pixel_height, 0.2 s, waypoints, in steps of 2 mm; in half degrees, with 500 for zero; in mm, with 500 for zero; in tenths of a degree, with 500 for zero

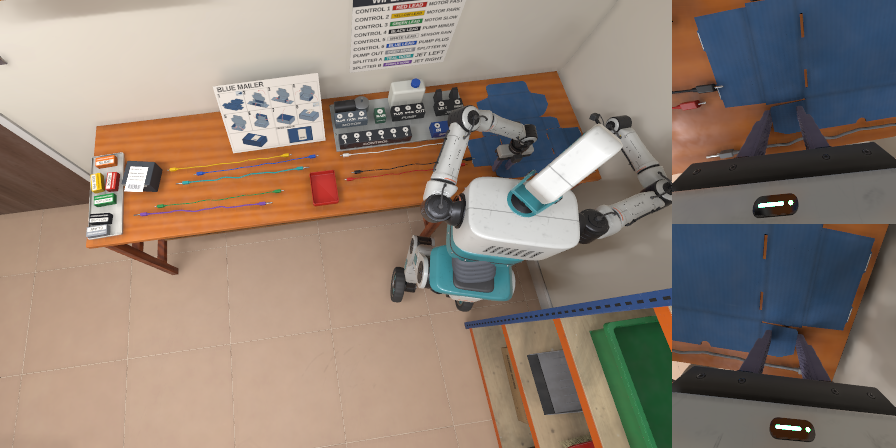R 1031 1395 769, -6 100 -1, 99 6 13, 46. L 716 1394 730, 6 100 1, 99 -6 13, 47. Base. Camera 2217, 0 95 32, 100 0 0

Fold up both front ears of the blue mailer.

R571157419500500501499 L503164420500500498499 B500500500
